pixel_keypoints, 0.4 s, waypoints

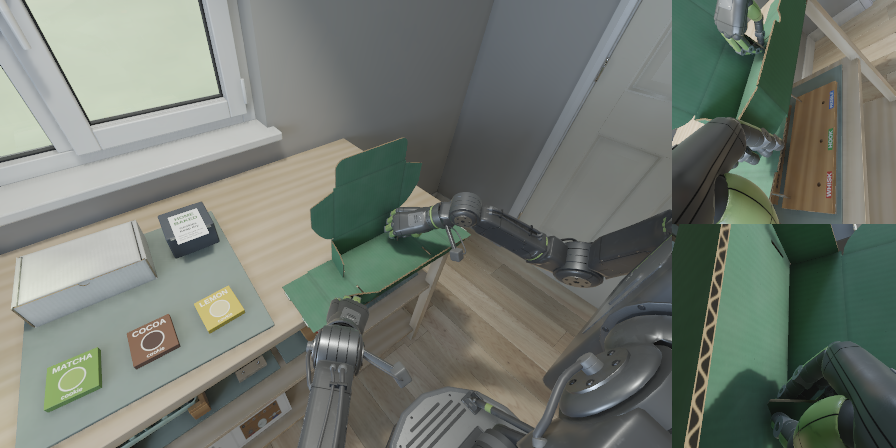R 180 32 893, -7 27 96, -100 -1 -7, 0, tips 15 44 120, 19 56 124, 5 55 123, -12 54 120, -27 59 109. L 23 235 660, -17 60 78, -38 69 -62, 96, tips 15 12 123, 21 -105 125, 4 -107 125, -13 -106 122, -28 -103 103. Base. Camera 1425, 2 -73 -68

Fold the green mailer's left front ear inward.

R573509515566525512559525512t506528483i501479490m500492496r500497499l500500500 L512589543495658554517590535t500500500i501498500m500500500r500499499l500499499 B500500500
